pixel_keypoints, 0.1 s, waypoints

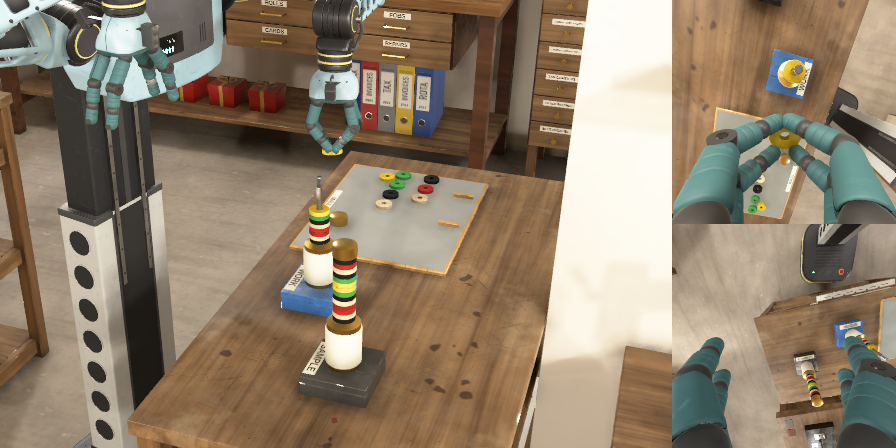R -291 -174 1385, -1 88 47, 52 -40 76, 112, tips 19 -66 131, 19 66 131, -19 66 131, -19 -66 131. L -6 -141 1695, -2 93 37, -100 -6 8, 0, tips 20 5 127, 19 -7 128, -19 -11 129, -19 13 131. Base. Camera 953, 1 -88 -47

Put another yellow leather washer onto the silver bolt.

R290197500267340500328299500t500500500i500500500m500500500r500500500 L486280477479382477490383477t499493496i500515492m500516492r500479490 B500500500
